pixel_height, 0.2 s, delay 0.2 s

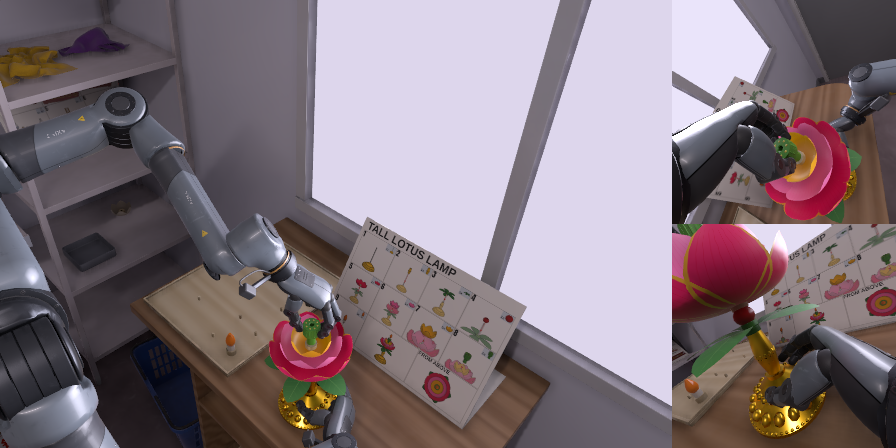R 1 991 703, -60 41 68, 68 -19 71, 48, tips 22 17 124, 26 77 124, 6 85 125, -13 41 61. L -11 791 717, -1 100 2, -100 -1 9, 26, tips 16 -28 123, 26 -70 125, 6 -71 124, -13 -40 61. Base. Camera 1034, 3 60 80, 100 -5 0

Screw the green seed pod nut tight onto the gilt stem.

R312399032497500501485t495504499i500500500m500492500r500500500 L310327243500566500503t500501500i500498500m500499500r500500501 B500500500
